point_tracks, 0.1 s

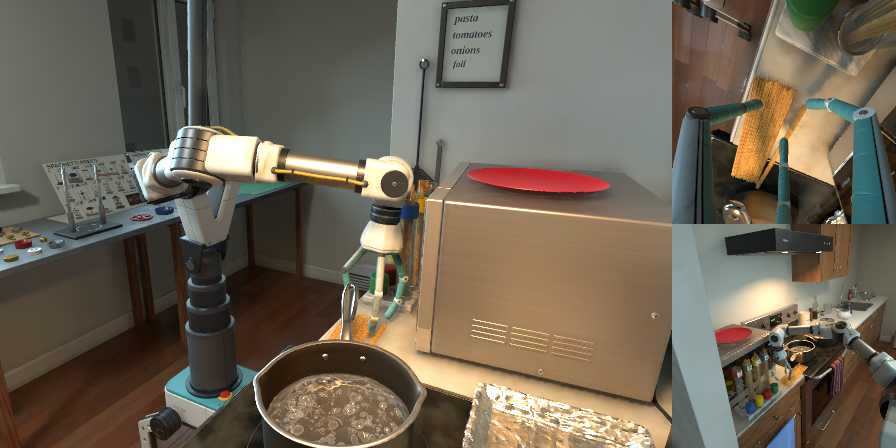R 72 191 881, -12 97 23, 85 22 -48, 73, tips 0 -43 199, 37 21 199, -37 21 199. Base. Camera 1384, 2 -96 -29
0: (377.8, 260.3, 0.853)
1: (350.3, 308.2, 0.904)
2: (390.2, 322.7, 0.859)
3: (0.000, -0.043, 0.199)
4: (0.037, 0.021, 0.199)
5: (-0.037, 0.021, 0.199)
base: (0.000, 0.000, 0.000)

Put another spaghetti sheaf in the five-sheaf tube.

0: (379.2, 263.4, 0.852)
1: (357.2, 312.9, 0.898)
2: (387.7, 323.5, 0.864)
3: (0.000, -0.031, 0.169)
4: (0.026, 0.015, 0.170)
5: (-0.026, 0.016, 0.170)
